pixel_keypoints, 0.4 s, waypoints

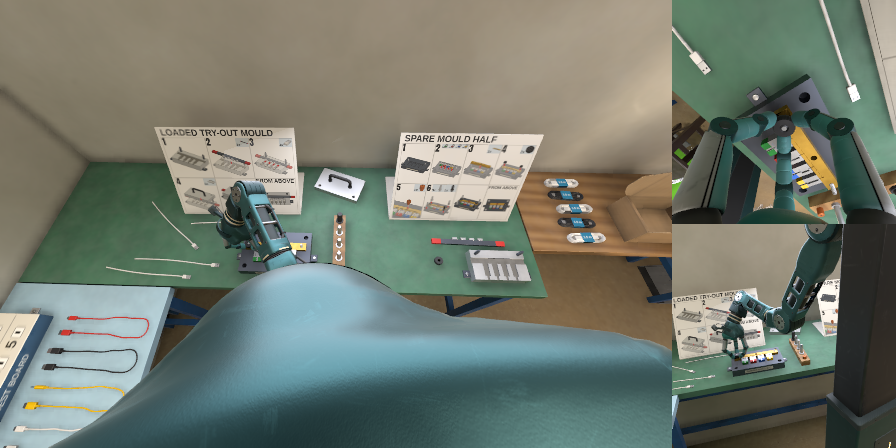R -279 62 829, 0 47 88, 90 -38 21, 21, tips 0 -19 151, 17 10 152, -16 9 152. Base. Camera 820, 0 -46 -89

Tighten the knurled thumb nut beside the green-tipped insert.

R399501497408529500416524496t500521487i471483478m528484479 B500500500
